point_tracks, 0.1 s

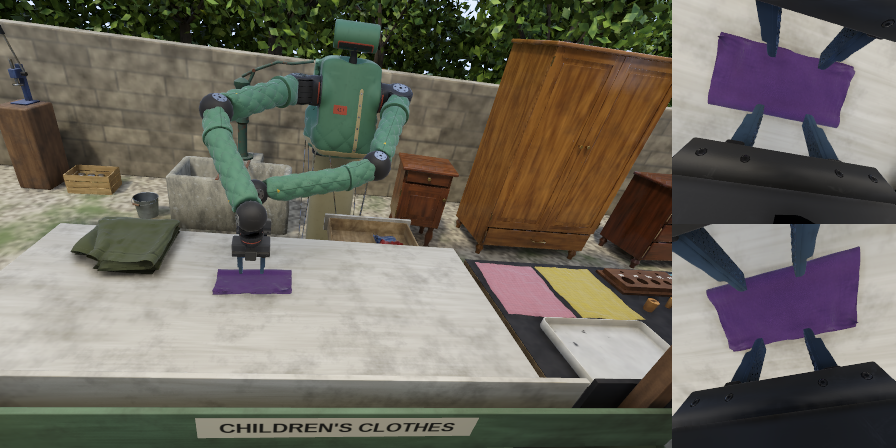R -269 144 1089, -14 80 59, 98 3 20, 54. L -281 102 1161, -7 98 19, -98 -3 -19, 55. Base. Camera 1565, 12 -87 -48
0: (250.4, 239.3, 1.018)
1: (238.4, 268.2, 1.081)
2: (262.4, 268.3, 1.096)
10: (253.3, 218.2, 1.139)
11: (241.0, 252.8, 1.154)
12: (263.6, 253.1, 1.169)
base: (0.000, 0.000, 0.000)

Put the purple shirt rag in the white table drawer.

0: (249.9, 243.4, 1.028)
1: (238.1, 271.8, 1.092)
2: (261.8, 271.9, 1.106)
10: (252.9, 222.4, 1.146)
11: (240.5, 256.7, 1.160)
12: (263.0, 257.1, 1.174)
